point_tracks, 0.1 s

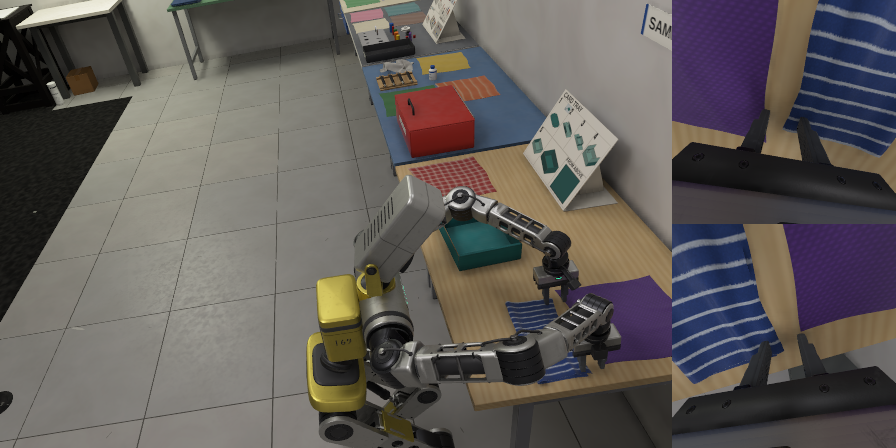R 654 360 1355, 24 78 58, 97 -21 -12, 36. L 641 218 1550, 23 78 59, -97 21 11, 39. Base. Camera 2006, -15 -79 -59
0: (592.9, 333.1, 1.285)
1: (579.4, 365.7, 1.359)
2: (602.1, 361.8, 1.352)
10: (554.6, 267.8, 1.479)
11: (543.9, 299.5, 1.553)
12: (564.3, 295.7, 1.546)
base: (0.000, 0.000, 0.000)

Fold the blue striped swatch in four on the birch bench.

0: (593.4, 329.3, 1.277)
1: (579.8, 362.4, 1.351)
2: (602.6, 358.4, 1.344)
10: (554.0, 265.4, 1.470)
11: (543.4, 297.5, 1.544)
12: (563.8, 293.6, 1.537)
